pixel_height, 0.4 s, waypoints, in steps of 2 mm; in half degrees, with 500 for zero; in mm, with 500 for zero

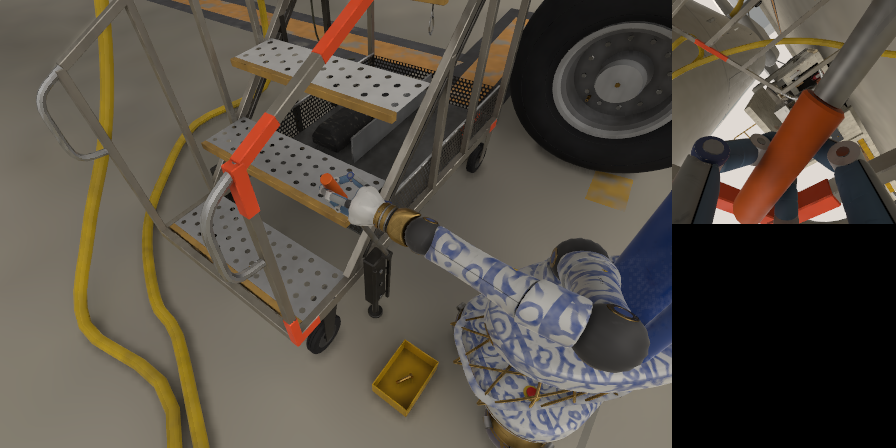R -71 573 631, -78 -1 63, -58 41 -71, 0, tips 0 -9 142, 6 4 145, -3 5 145. Camera 1483, -6 74 67, 100 8 0

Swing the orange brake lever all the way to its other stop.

R353152471483501513534t500521485i468480469m532479468
